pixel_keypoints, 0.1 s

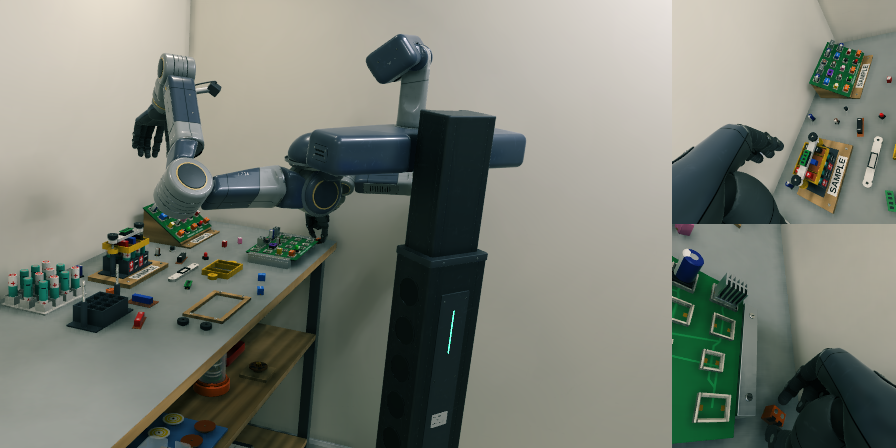R -56 41 2253, 5 92 39, -70 -25 67, 13, tips 14 28 124, 15 66 125, 7 44 74, -10 40 66, -22 39 59. L -403 -154 1666, -8 96 26, 56 26 -79, 96, tips 15 12 123, 21 -106 124, 4 -106 125, -13 -107 122, -28 -104 102. Base. Camera 650, 9 -96 -26

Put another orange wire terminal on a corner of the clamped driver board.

R479465500484519501479517499t501505500i501496500m500500500r500500500l500500500 L327322500 B500500500
